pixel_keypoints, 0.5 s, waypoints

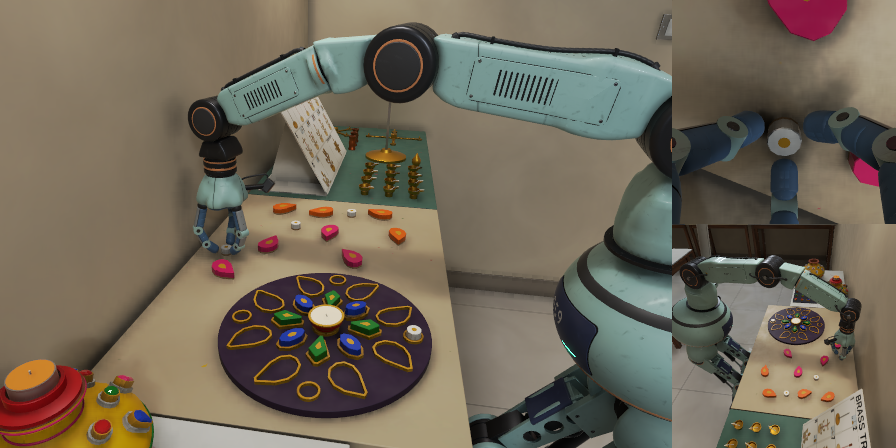R -219 40 904, -3 91 42, -13 41 -90, 29, tips 0 -22 147, 19 11 147, -20 12 147. Base. Camera 1209, 3 -90 -43

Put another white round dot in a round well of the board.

R386445501392525489388534514t500509500i493496500m508495500 B500500500
